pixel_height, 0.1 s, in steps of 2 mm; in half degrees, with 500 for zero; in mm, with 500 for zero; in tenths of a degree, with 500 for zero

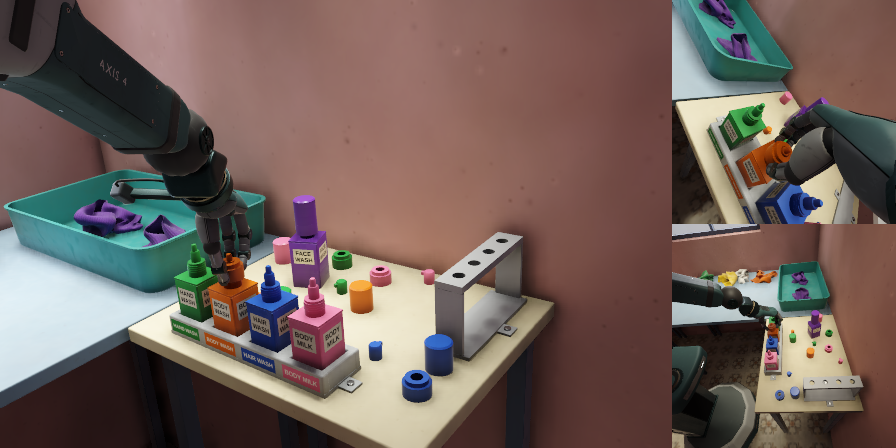R -173 350 783, 0 100 1, 23 -1 97, 30, tips 14 24 124, 24 69 126, 6 69 125. Base. Camera 1269, -3 35 93, 100 7 0

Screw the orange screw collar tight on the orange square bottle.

R229267459513543529485t502514497i499494499m500493498 B500500500
